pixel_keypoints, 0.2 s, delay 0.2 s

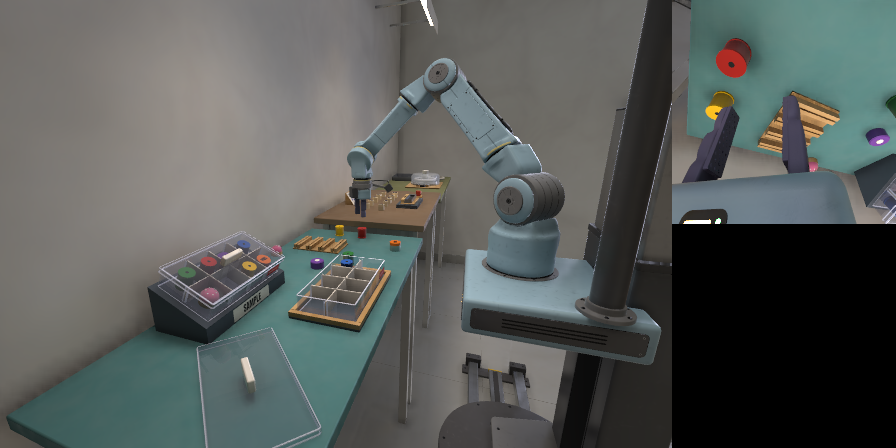R 92 -37 1137, 3 96 26, 31 24 -92, 44. Camera 375, -3 -96 -27

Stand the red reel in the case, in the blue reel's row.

R526443541523490539530496541
